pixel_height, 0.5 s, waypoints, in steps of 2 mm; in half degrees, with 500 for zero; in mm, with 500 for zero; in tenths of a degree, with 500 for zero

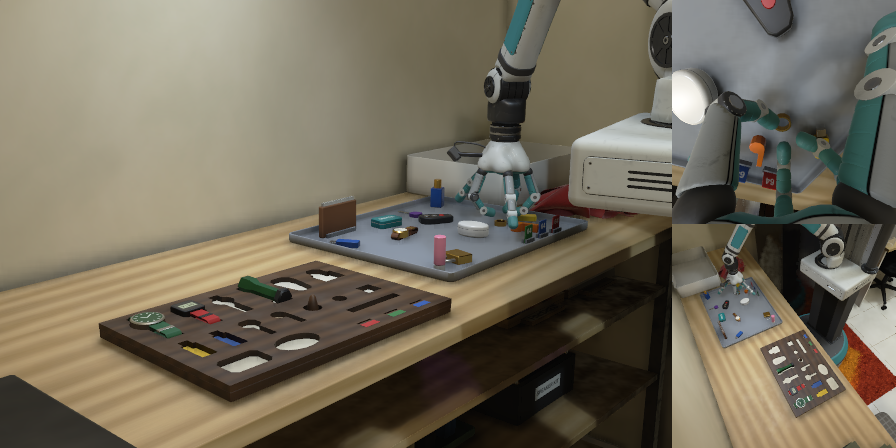R 323 376 1576, 0 100 0, 96 0 30, 29, tips 0 -22 132, 113 -37 129, 13 18 132, -13 18 133, -110 -36 132. Base. Camera 1179, 0 24 97, 100 1 0

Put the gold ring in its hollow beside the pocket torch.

R500215402500500500501t500500500i500500499m500500500r500500500l497499497
